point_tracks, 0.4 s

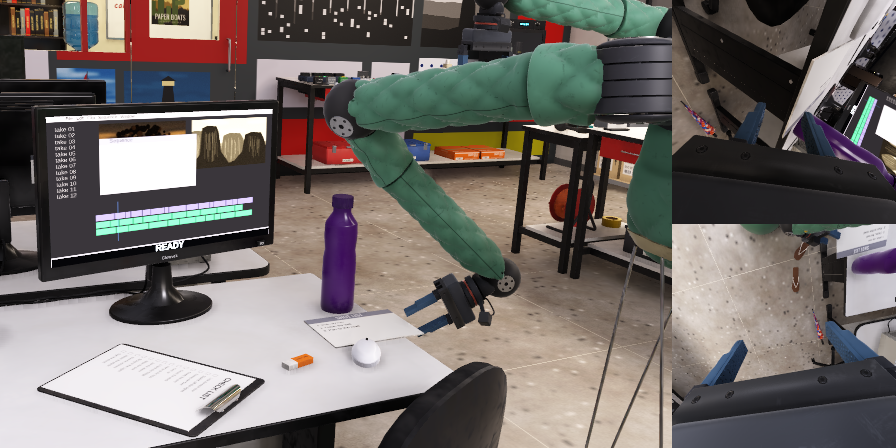R 344 -332 1869, -5 97 25, -89 7 -46, 110. L 174 213 1744, -89 46 4, -43 -78 -45, 51. Camera 1377, 5 -97 -25
0: (486.7, 28.9, 1.839)
1: (503.5, 81.7, 1.899)
2: (459.0, 81.2, 1.840)
10: (463.3, 294.9, 1.740)
11: (408.2, 308.2, 1.728)
12: (420.6, 331.8, 1.760)

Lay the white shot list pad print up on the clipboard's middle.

0: (486.9, 28.9, 1.839)
1: (503.6, 81.7, 1.899)
2: (459.2, 81.1, 1.840)
10: (458.9, 295.0, 1.735)
11: (403.6, 308.3, 1.723)
12: (416.2, 332.0, 1.755)
